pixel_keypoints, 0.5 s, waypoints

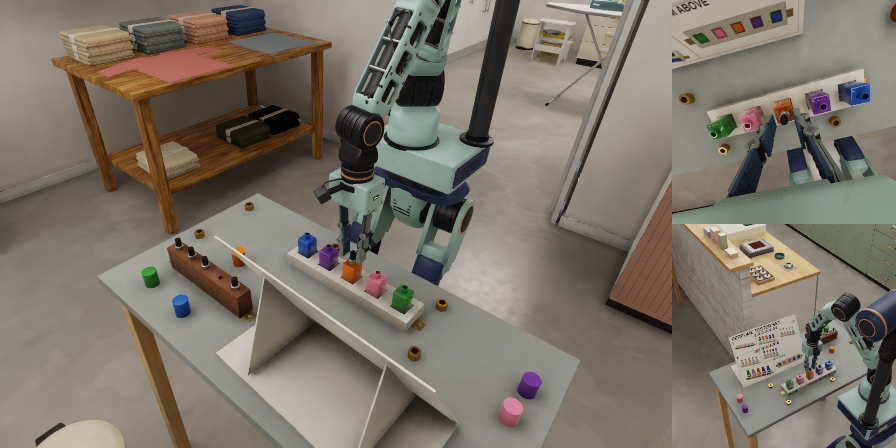R 37 55 943, -2 82 58, -77 -38 52, 32. Base. Camera 701, 2 -81 -58

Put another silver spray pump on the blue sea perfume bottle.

R519458490526537489505520493
